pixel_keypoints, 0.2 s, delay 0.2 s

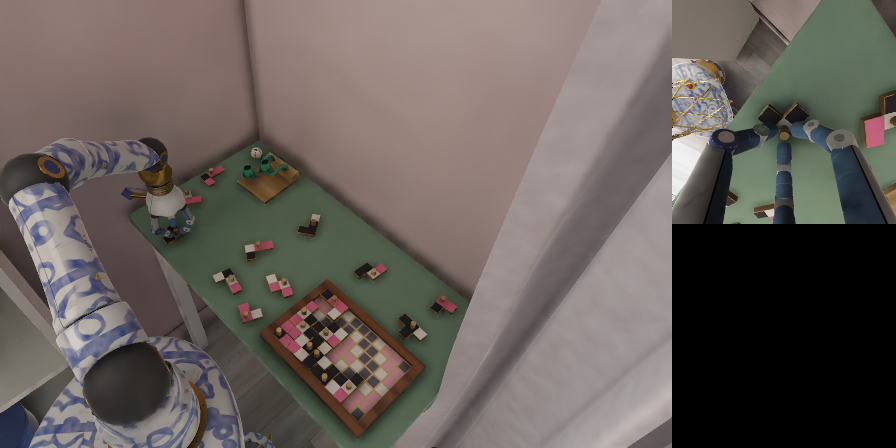R -409 11 1265, -3 64 77, 58 -62 54, 19, tips 0 -17 146, 15 9 146, -15 9 147. Base. Camera 1784, 3 -64 -77

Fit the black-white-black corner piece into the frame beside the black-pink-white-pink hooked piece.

R328459503336512505344501501t500504500i496498500m504498500 B500500500
